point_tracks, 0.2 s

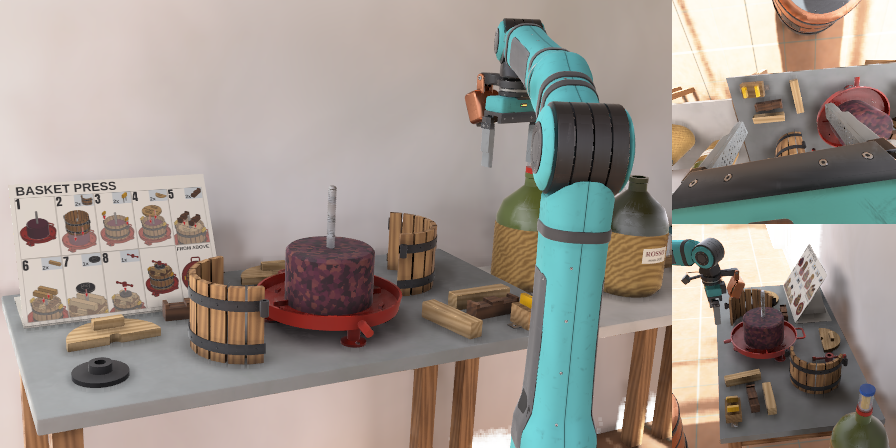R 339 -128 1649, -4 97 25, -83 11 -55, 110. Base. Camera 660, 4 -97 -26
0: (514.1, 95.6, 1.619)
1: (531.9, 155.1, 1.685)
2: (484.2, 159.8, 1.614)
base: (0.000, 0.000, 0.000)

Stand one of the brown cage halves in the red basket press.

0: (514.3, 95.6, 1.619)
1: (532.0, 155.1, 1.685)
2: (484.4, 159.8, 1.614)
base: (-0.008, -0.049, 0.000)
